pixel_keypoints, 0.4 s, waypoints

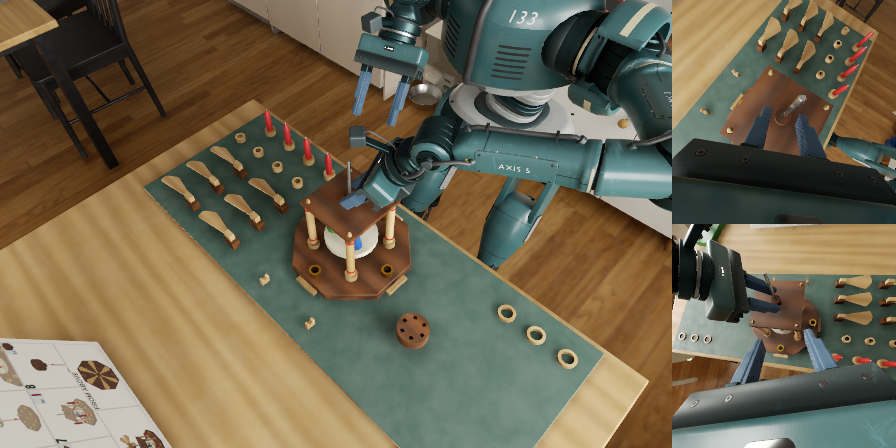R 67 -191 860, -27 92 29, -88 -36 32, 55. L 30 -53 857, -52 27 81, 44 -73 53, 36. Base. Camera 833, -5 -61 -79

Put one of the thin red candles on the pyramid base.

R548247522536354546513336543 L580416454540438460527473458
